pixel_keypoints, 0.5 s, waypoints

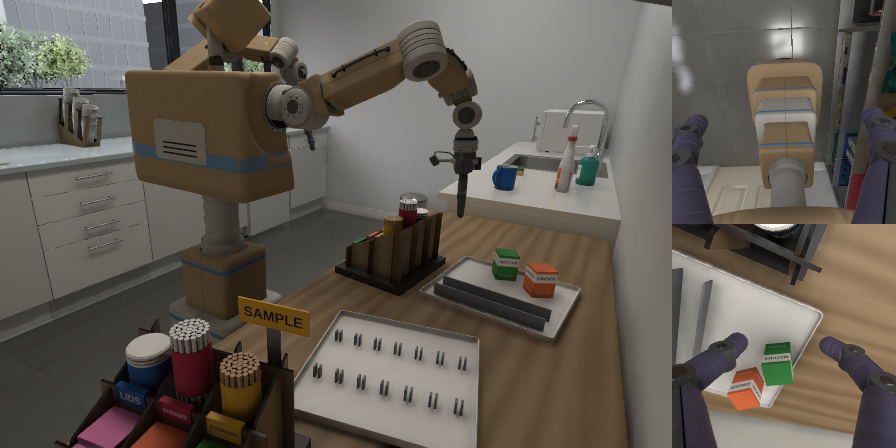R 328 -42 1066, 2 96 28, 33 -28 90, 61, tips 0 -39 146, 0 38 147. L -143 -276 1411, -3 95 32, 85 19 -49, 126, tips 0 75 146, 0 -74 147. Base. Camera 1309, 3 -95 -32

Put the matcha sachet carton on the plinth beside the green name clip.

R671447469669525469660507481t500500500i500500500 L458326500475383500442377500 B500500500
